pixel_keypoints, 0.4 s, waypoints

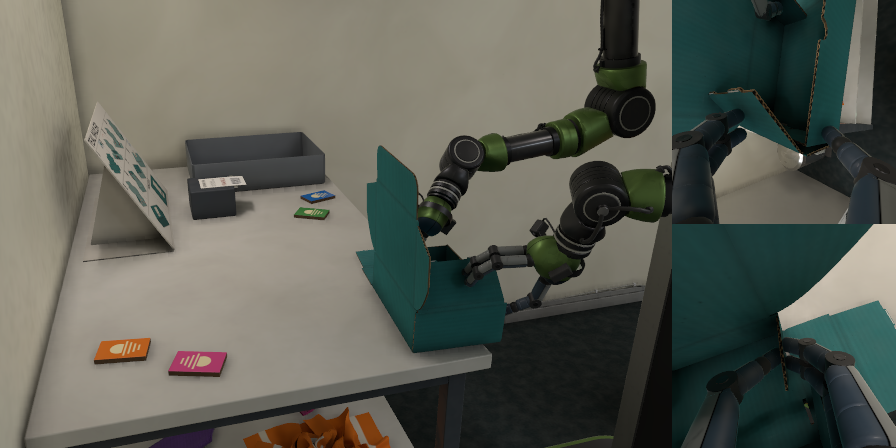R 115 72 1204, -56 76 33, 4 -37 93, 0, tips 0 -8 143, 12 5 145, -12 6 146. L 251 112 1013, -77 50 40, 64 62 45, 84, tips 0 51 146, 12 -51 147, -12 -49 147. Base. Camera 1375, 0 -93 -38

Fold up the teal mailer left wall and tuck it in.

R595491505559566505558560505t500526484i500480489m500477488 L691540501664632499617586531t500499500i500501500m500499500 B500500500
